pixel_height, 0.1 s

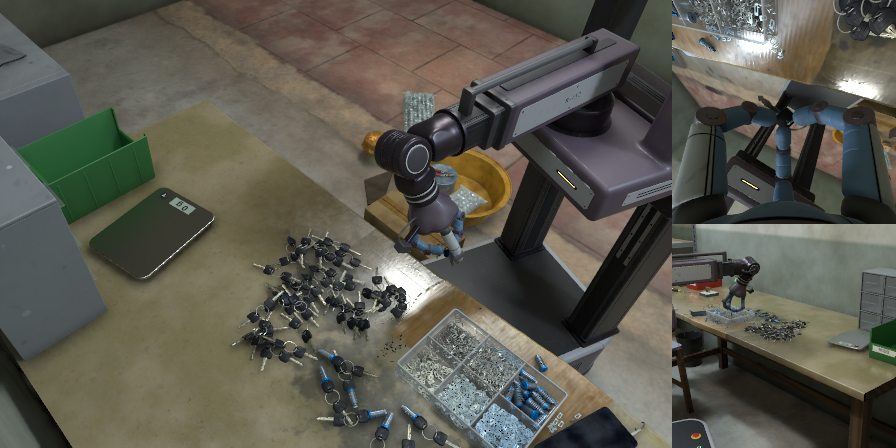R 245 788 676, 47 88 -7, -28 23 93, 17, tips 0 -18 132, 17 10 132, -11 5 132. Camera 905, 3 73 68, 100 -4 0

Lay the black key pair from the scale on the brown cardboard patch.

R450251114500500500485t500502499i495497497m504498498
